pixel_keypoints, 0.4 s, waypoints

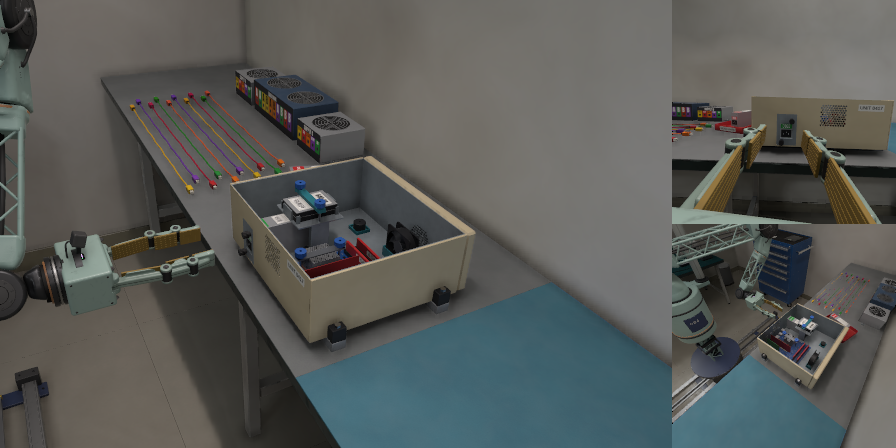R -276 46 1119, 86 -22 45, 49 56 -67, 70. Base. Camera 1512, 5 -85 -52

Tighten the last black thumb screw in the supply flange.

R289552491346514491359546490 B500500500
